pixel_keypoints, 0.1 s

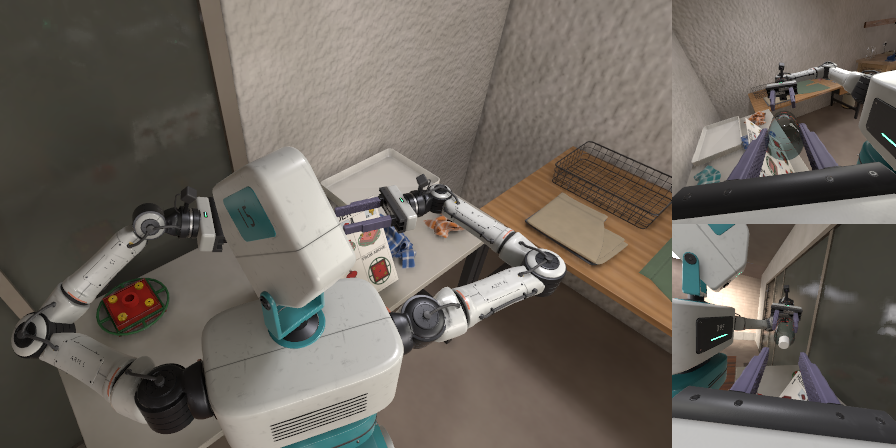R 19 -9 1051, -95 22 -23, -31 -66 69, 55. L -147 5 987, 89 4 46, 32 66 -68, 56. Base. Camera 1120, 0 -72 -69

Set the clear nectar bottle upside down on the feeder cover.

R552478500 L375500497430519503425491497 B500500500
